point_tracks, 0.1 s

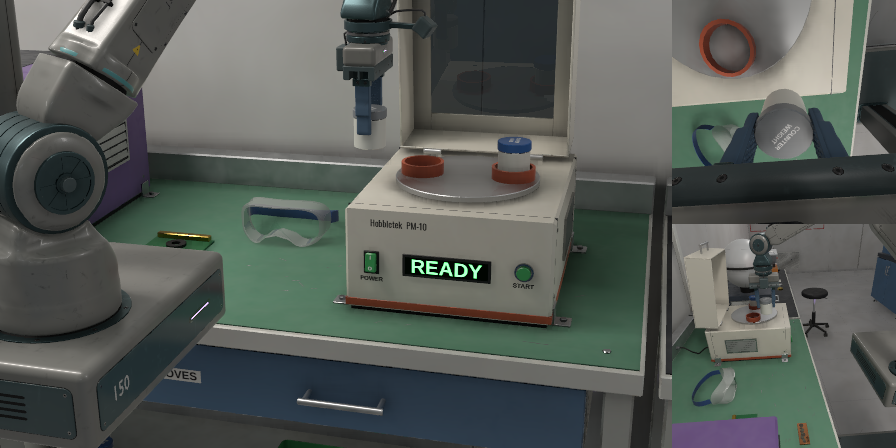R 50 -152 1562, 2 94 33, -29 32 -90, 49. Camera 1441, -2 -94 -33
0: (367.3, 40.1, 1.522)
1: (374.2, 115.6, 1.593)
2: (362.3, 126.5, 1.531)

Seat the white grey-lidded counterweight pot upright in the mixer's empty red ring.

0: (401.0, 37.5, 1.540)
1: (406.4, 112.5, 1.609)
2: (396.5, 122.6, 1.550)
